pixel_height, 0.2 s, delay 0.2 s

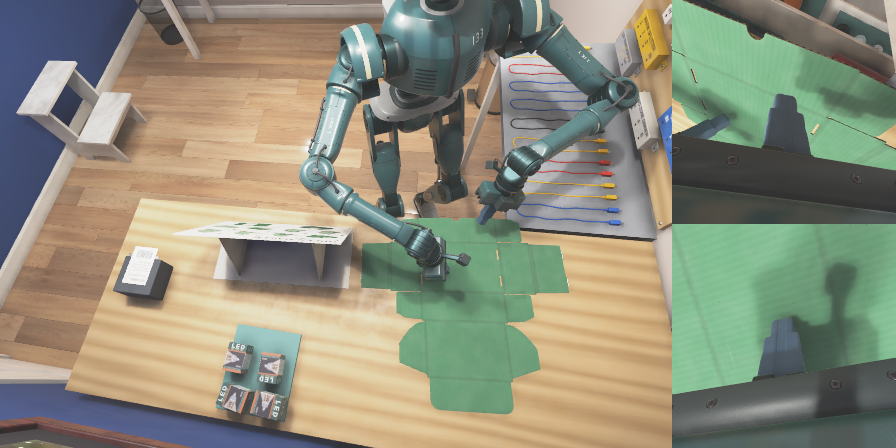R 199 1005 292, 42 91 -4, -11 1 -99, 0. L 313 975 427, -30 90 -32, 95 29 -8, 0. Base. Camera 1035, -10 91 40, 99 11 0

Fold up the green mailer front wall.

R445274009 L469205036489493510501 B500500500
